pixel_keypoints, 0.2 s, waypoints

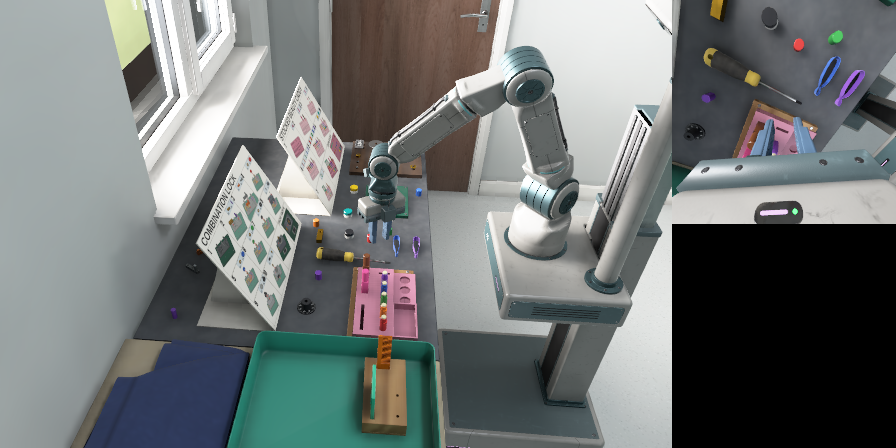R 113 31 1417, -1 79 61, 91 -25 34, 27. Base. Camera 1005, 0 -79 -61

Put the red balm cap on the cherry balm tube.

R541445533529504531547497532 B500500500
